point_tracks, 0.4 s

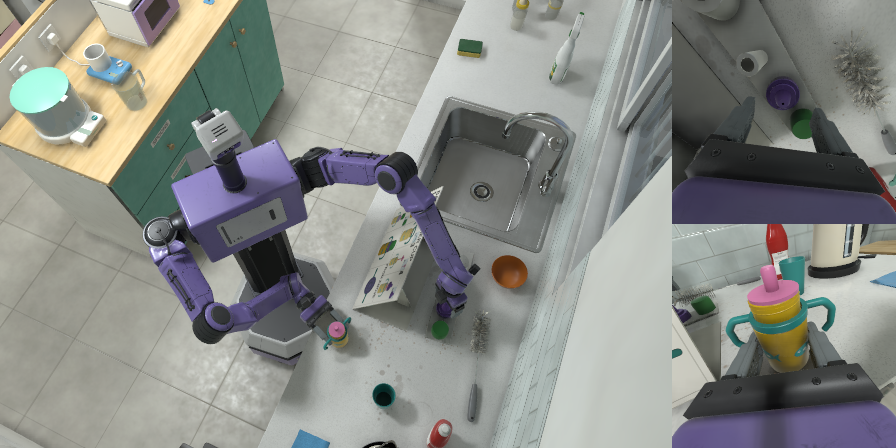R 3 345 1730, 69 70 -17, -72 64 -28, 60. L 346 242 1704, 7 46 88, 45 78 -44, 78. Base. Camera 1735, -6 -45 -89
0: (309.8, 305.2, 1.751)
1: (345.1, 324.0, 1.741)
2: (326.8, 341.8, 1.719)
10: (451.2, 287.4, 1.598)
11: (455.5, 314.6, 1.682)
12: (438.4, 288.2, 1.726)
base: (0.000, 0.000, 0.000)

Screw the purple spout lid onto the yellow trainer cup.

0: (309.7, 305.4, 1.751)
1: (343.8, 325.4, 1.739)
2: (327.9, 340.9, 1.720)
10: (451.7, 287.5, 1.602)
11: (456.1, 314.0, 1.688)
12: (438.1, 288.0, 1.729)
base: (0.000, 0.000, -0.001)
